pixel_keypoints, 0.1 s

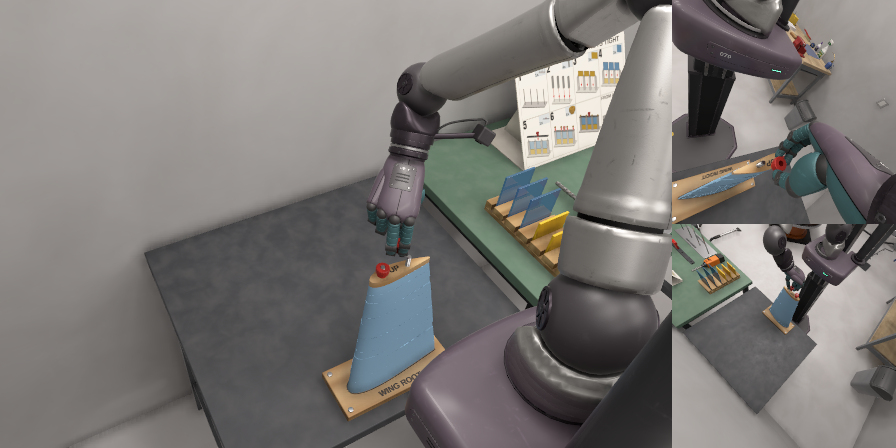R 100 28 888, -5 70 71, -28 67 -69, 13, tips 15 33 124, 24 63 125, 7 60 125, -10 43 56, -22 42 51. Base. Camera 1041, 4 -71 -71

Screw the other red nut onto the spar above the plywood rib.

R574440500565518495563532505t501512496i499493498m500494498r500500500l501499501
